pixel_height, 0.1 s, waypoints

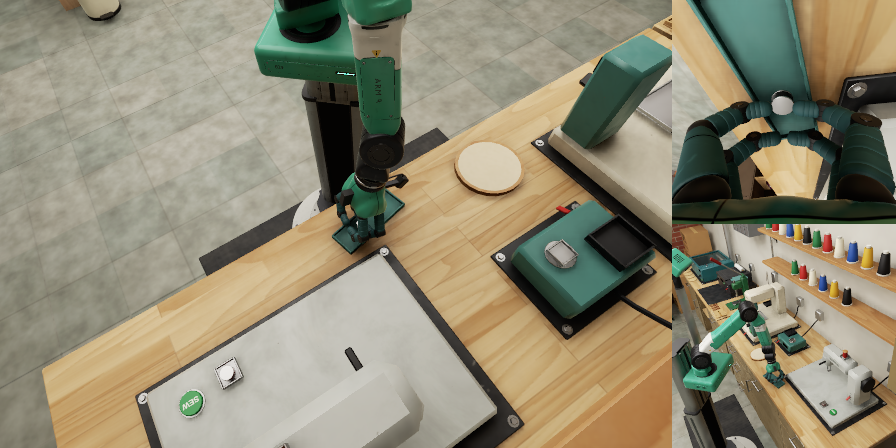R -14 731 399, -21 97 -11, 44 -1 -90, 19, tips 18 -19 130, 18 17 130, -18 11 128, -18 -11 128. Camera 747, -7 87 49, 100 8 0

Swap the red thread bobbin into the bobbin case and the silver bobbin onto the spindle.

R353218053501500500485t500507497i500490496m500495499r500505499
